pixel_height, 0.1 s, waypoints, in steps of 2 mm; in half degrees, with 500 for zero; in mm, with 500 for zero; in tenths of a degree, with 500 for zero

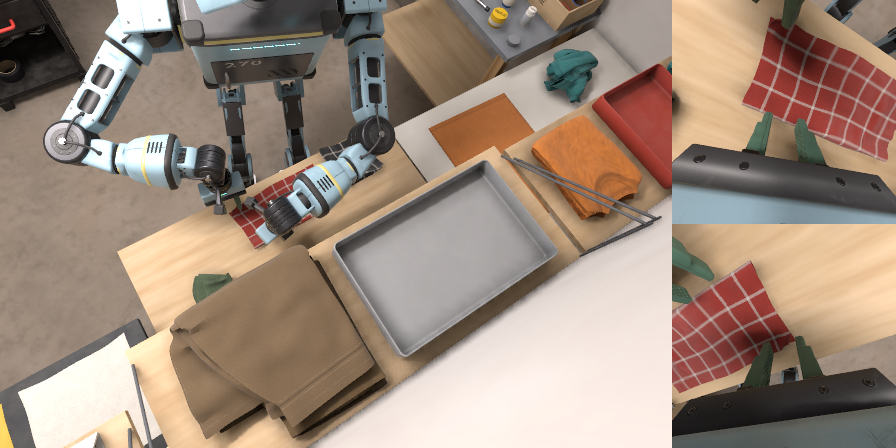R -174 1170 483, 14 98 -12, -93 8 -36, 33. L -52 1167 418, -13 97 19, 70 -4 71, 33. Base. Camera 1988, 10 93 35, 99 -10 0

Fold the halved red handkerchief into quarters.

R231207407498492501500 L264231407500510500501 B501500500
